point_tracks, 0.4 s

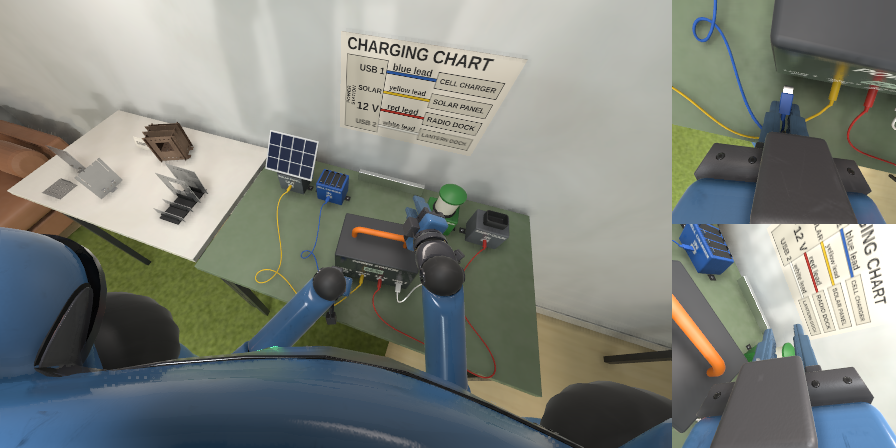R 205 -45 642, 2 -64 77, 33 -72 -61, 28. L 2 187 782, 8 23 97, 97 21 -13, 15. Base. Camera 829, 0 -54 -84
0: (426.3, 237.4, 0.550)
1: (409.4, 212.5, 0.657)
2: (419.2, 198.3, 0.628)
10: (332.4, 282.5, 0.666)
11: (341.1, 283.6, 0.780)
12: (330.3, 281.0, 0.785)
base: (0.000, 0.000, 0.000)

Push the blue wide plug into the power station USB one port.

10: (337.9, 282.0, 0.692)
11: (343.6, 282.7, 0.807)
12: (337.5, 281.2, 0.810)
